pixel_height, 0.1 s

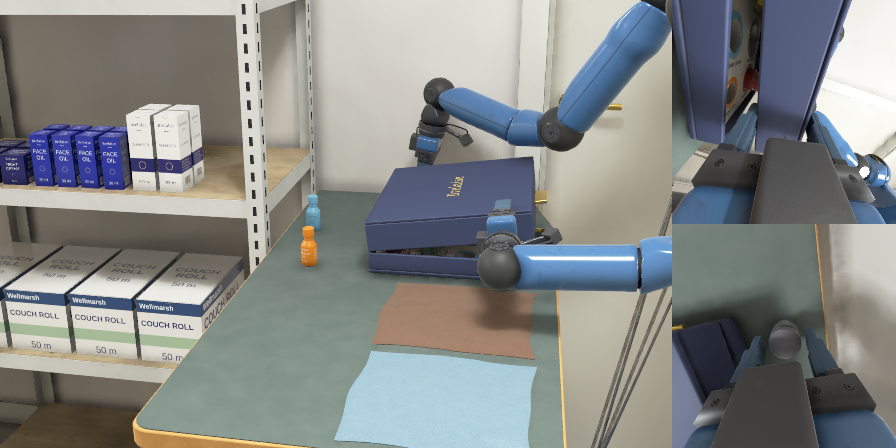R 198 607 2014, -17 98 5, 26 0 97, 58. L 309 545 1526, 22 1 97, -12 -99 3, 68. Base. Camera 661, -1 33 94, 100 2 0

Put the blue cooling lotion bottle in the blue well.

R421177066500500501500 L504222117500500500499 B500500500
